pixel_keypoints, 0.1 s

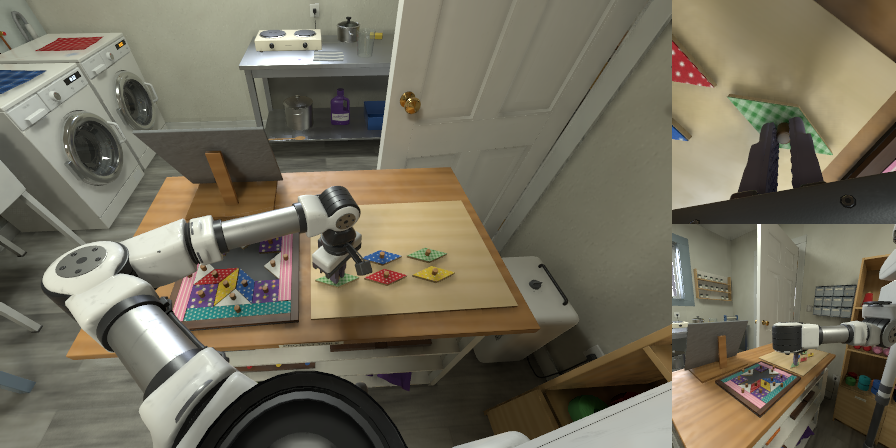R 3 123 671, 0 67 74, -66 56 -51, 11. Base. Camera 1432, 0 -68 -74

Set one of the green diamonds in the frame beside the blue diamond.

R500521480502565478496573486
